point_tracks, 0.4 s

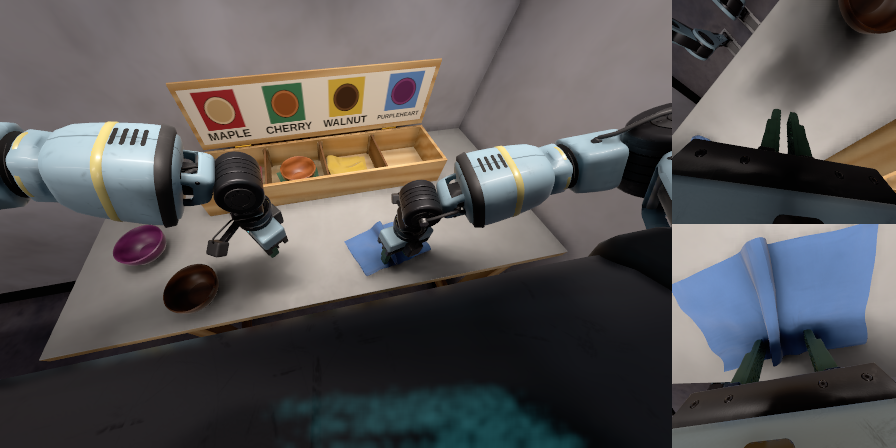R 158 82 594, 0 57 82, 93 -31 22, 54. L -148 57 511, 0 57 82, -71 -58 40, 11. Base. Head -12 55. Camera 550, 0 -57 -82
0: (406.4, 229.2, 0.496)
1: (382.2, 258.8, 0.586)
2: (406.5, 249.2, 0.602)
10: (254.7, 216.6, 0.413)
11: (265.9, 243.9, 0.517)
12: (274.0, 252.3, 0.505)
base: (0.000, 0.000, 0.000)
head: (-0.201, 0.967)

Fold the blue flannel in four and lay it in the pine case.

0: (406.2, 229.5, 0.496)
1: (384.4, 258.2, 0.588)
2: (404.1, 250.4, 0.601)
10: (254.8, 216.5, 0.413)
11: (266.0, 243.8, 0.517)
12: (274.1, 252.2, 0.505)
